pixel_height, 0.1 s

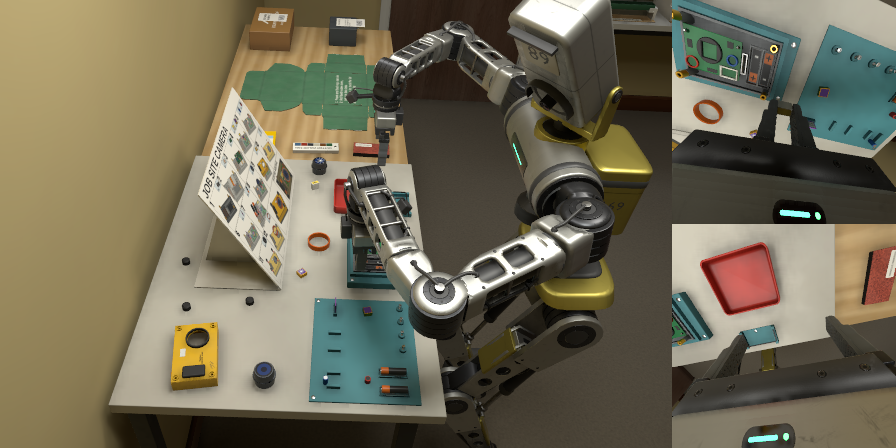R 146 818 1214, -1 100 0, 2 0 100, 110. L 84 857 844, 1 100 0, 5 0 -100, 19. Base. Camera 942, 3 67 74, 100 -4 0

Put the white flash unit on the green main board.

R380147124500500500500 L362242083501505501481 B500500500
